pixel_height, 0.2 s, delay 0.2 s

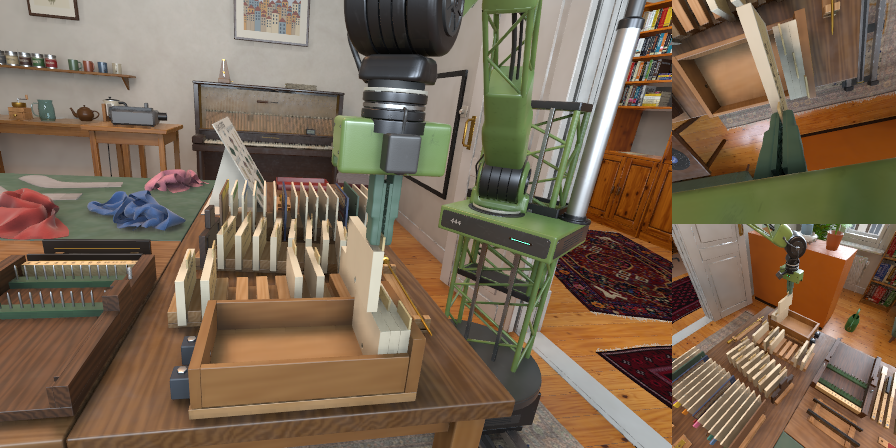R 58 152 387, 0 100 0, 98 0 18, 2. Base. Camera 346, 2 31 95, 100 -7 0

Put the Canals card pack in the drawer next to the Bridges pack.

R374269166500500500498
